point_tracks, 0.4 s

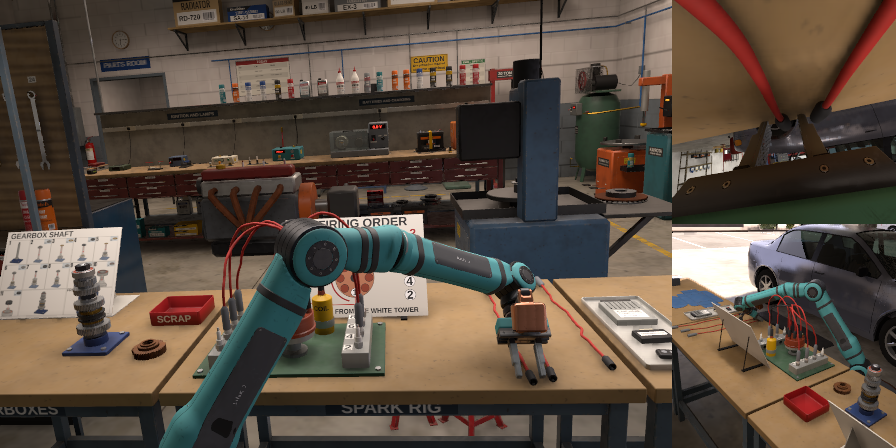R 424 323 1111, -3 81 -59, 99 -4 -12, 38. Base. Camera 598, -7 -97 -22
0: (519.4, 320.3, 1.181)
1: (515.5, 371.0, 1.114)
2: (543.0, 370.8, 1.107)
base: (0.000, 0.000, 0.000)

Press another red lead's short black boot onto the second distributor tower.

0: (519.5, 320.6, 1.180)
1: (524.4, 371.5, 1.111)
2: (533.9, 371.4, 1.109)
